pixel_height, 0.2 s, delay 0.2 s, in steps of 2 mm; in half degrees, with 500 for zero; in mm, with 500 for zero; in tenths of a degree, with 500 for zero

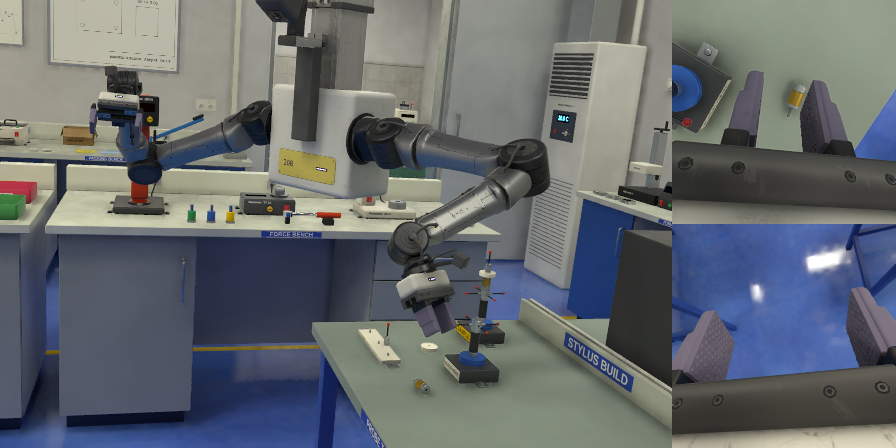R -527 181 1771, 13 57 -81, -98 -4 -18, 94. L 232 462 1299, 38 79 -49, -79 0 -61, 33. Base. Camera 1384, 2 21 98, 100 -8 0

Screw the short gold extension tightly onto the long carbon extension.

R114126602 L424360429490525494500 B500500500
